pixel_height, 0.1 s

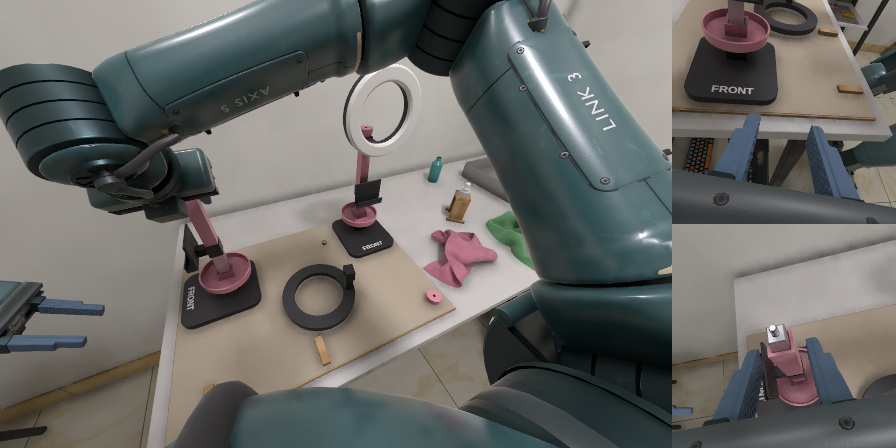R -233 199 293, -28 71 65, 91 0 40, 39. L -409 361 173, 85 49 20, 22 1 -97, 42. Base. Head -24 40. Camera 466, 0 64 76, 100 0 0

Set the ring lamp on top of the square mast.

R182196287499500499500 L106330101505502494500
